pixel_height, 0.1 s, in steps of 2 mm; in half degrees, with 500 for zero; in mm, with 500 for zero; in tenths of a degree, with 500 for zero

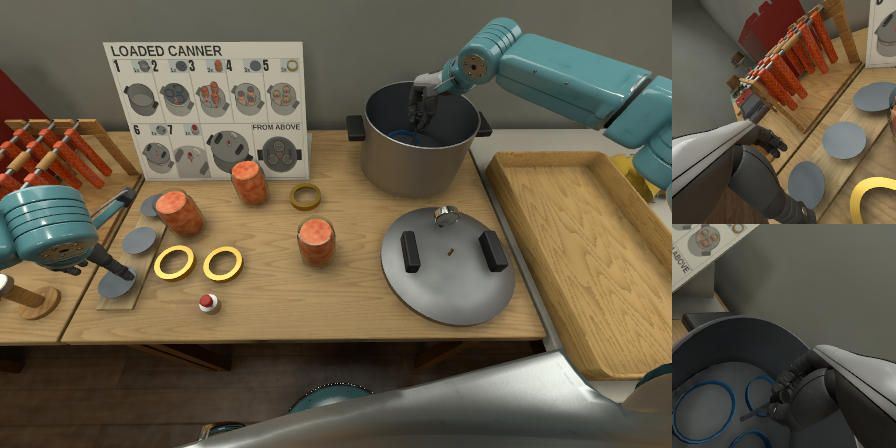R 192 387 559, 0 100 4, -28 -4 96, 11, tips 15 31 124, 24 57 125, 6 57 125. L -420 449 209, 0 100 0, 98 0 -18, 83, tips 15 2 125, 24 -95 126, 6 -96 125. Base. Camera 1322, 0 82 57, 100 0 0

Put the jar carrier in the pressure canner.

R418120467500500500489t501516495i498491497m500491496 L100270434500499500501t500500500i500500500m500501500 B500500500
